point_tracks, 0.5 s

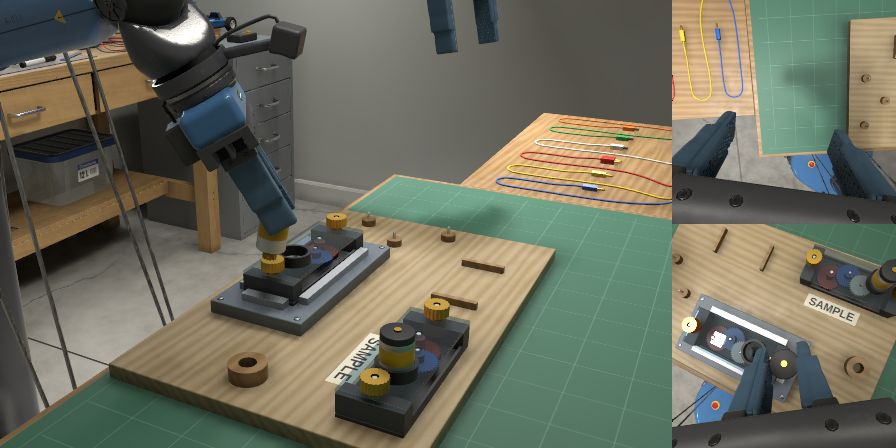R -55 -13 689, 47 80 38, 11 38 -92, 27. L 178 -250 1016, 17 95 25, -66 30 -69, 94. Base. Camera 370, 0 -93 -37
0: (205.8, 96.1, 0.643)
1: (274.5, 200.1, 0.710)
2: (276.5, 218.5, 0.667)
10: (454.9, -54.8, 0.986)
11: (443.2, 43.7, 0.976)
12: (488.7, 32.7, 1.055)
base: (0.000, 0.000, 0.000)

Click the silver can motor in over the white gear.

0: (209.9, 103.8, 0.697)
1: (290.7, 193.8, 0.752)
2: (290.6, 205.9, 0.718)
10: (454.7, -55.0, 0.986)
11: (443.1, 43.5, 0.976)
12: (488.6, 32.6, 1.055)
